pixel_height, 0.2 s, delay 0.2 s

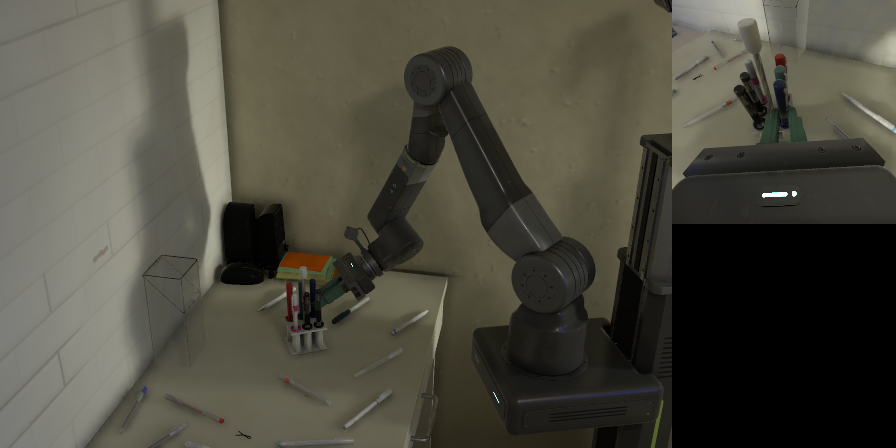R -50 888 1497, -82 51 -26, -30 0 95, 13. Base. Camera 977, 0 43 90, 100 1 0

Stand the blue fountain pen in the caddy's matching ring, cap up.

R316301088500500501515 B500500500
